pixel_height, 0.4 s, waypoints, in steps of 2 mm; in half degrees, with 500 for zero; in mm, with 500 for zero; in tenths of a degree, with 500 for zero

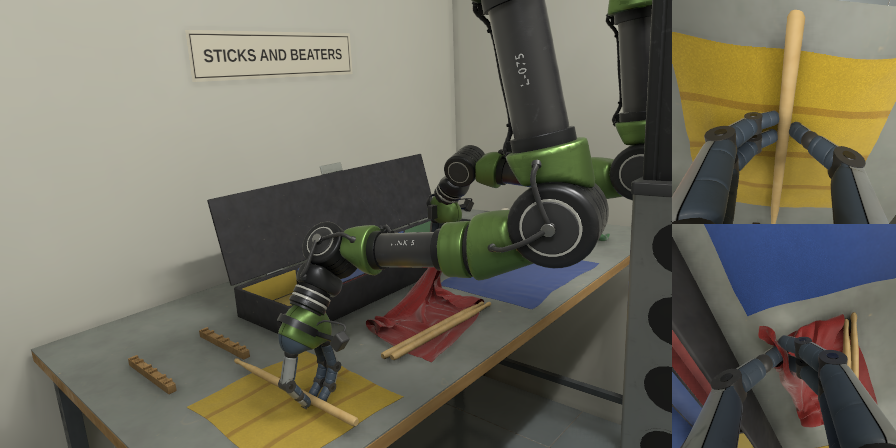R 231 398 1224, 0 100 0, 55 0 -84, 0, tips 0 -7 145, 12 3 147, -12 2 146. L -77 464 767, 0 100 0, -73 0 -68, 9, tips 0 13 145, 12 -13 146, -12 -13 147. Base. Camera 1295, -2 24 97, 100 8 0

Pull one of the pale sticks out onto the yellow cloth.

R445256448t500529482i500476486m500477487 L311402409500500500491t500491496i500509497m500508497 B500500500
